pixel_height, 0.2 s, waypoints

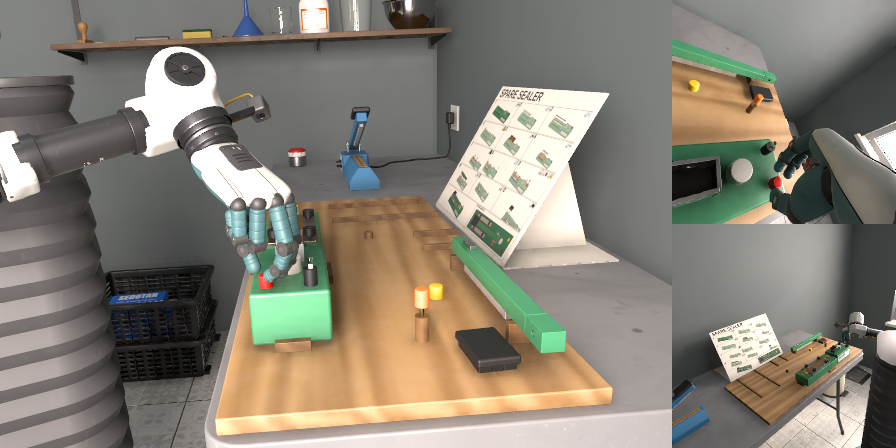R -88 205 578, -2 100 -4, 78 -1 -63, 19, tips 14 30 124, 24 64 125, 6 64 125, -10 41 62, -22 39 56. Base. Camera 315, -1 27 96, 100 5 0

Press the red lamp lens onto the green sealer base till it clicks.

R264260116500500500501t500499500i500500500m500499500r500500501l500500502
